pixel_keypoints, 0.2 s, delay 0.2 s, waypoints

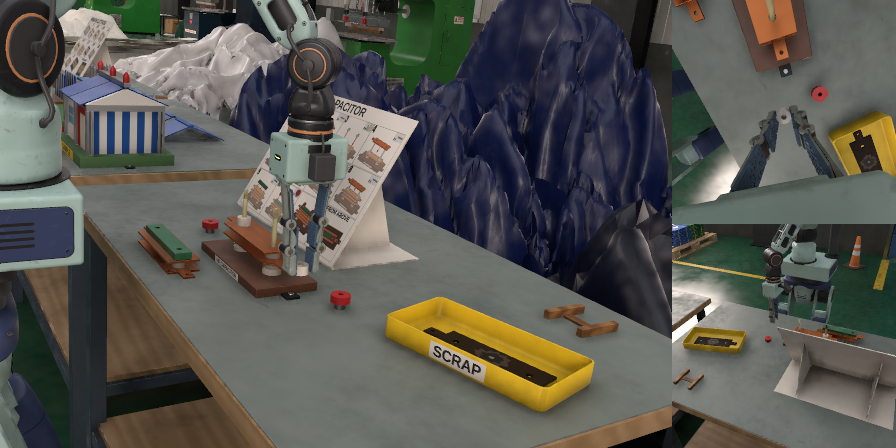R -51 50 1089, -8 95 30, 86 -8 50, 23. Base. Camera 457, 9 -95 -29

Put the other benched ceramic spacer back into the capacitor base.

R457355553446471556457469546 B500500500
